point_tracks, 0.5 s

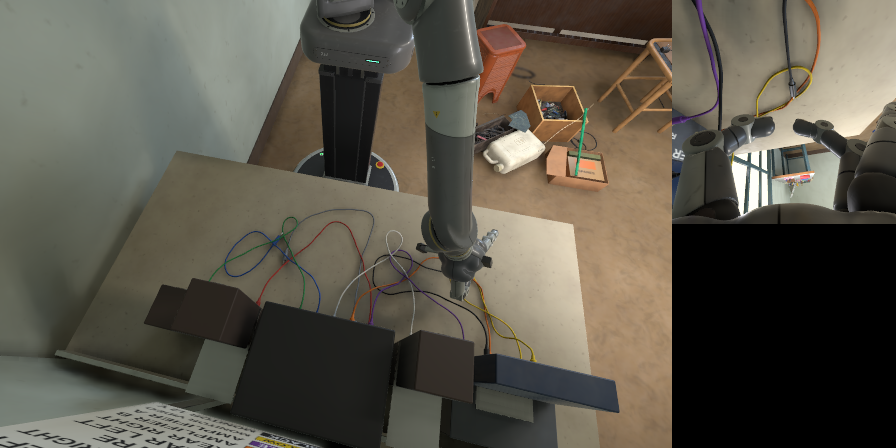R 345 133 805, 46 45 76, 41 -87 27, 22, tips 0 -24 158, 30 125 157, 0 21 160, -30 125 157. Base. Camera 863, 0 -43 -90
0: (460.7, 257.2, 0.713)
1: (465.4, 281.6, 0.799)
2: (470.1, 266.8, 0.810)
3: (0.000, -0.024, 0.158)
4: (0.030, 0.125, 0.157)
5: (0.000, 0.021, 0.160)
6: (-0.030, 0.125, 0.157)
base: (0.000, 0.000, 0.000)

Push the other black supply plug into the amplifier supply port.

0: (449.0, 254.1, 0.740)
1: (462.6, 274.9, 0.821)
2: (463.6, 259.7, 0.834)
